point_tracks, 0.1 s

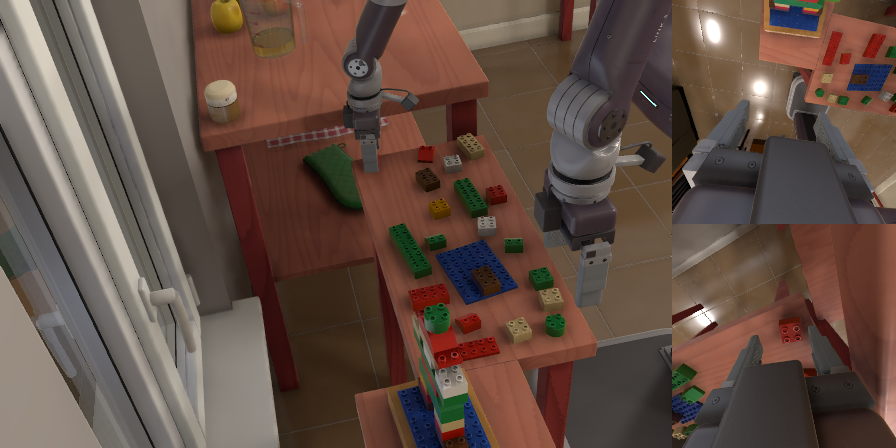R 72 -141 1614, 12 75 65, 6 -66 75, 67. L 285 51 958, 12 75 66, -15 -64 75, 94. Base. Camera 1759, -12 -75 -65
0: (365.1, 104.2, 1.536)
1: (369.9, 167.0, 1.582)
2: (370.9, 141.4, 1.647)
10: (578.8, 187.9, 0.880)
11: (554.0, 234.2, 1.001)
12: (589.3, 298.3, 0.915)
base: (0.000, 0.000, 0.000)

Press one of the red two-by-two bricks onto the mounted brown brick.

0: (365.5, 109.2, 1.544)
1: (370.1, 171.6, 1.590)
2: (371.5, 145.9, 1.655)
10: (578.6, 187.9, 0.880)
11: (553.8, 234.0, 1.001)
12: (589.1, 298.3, 0.915)
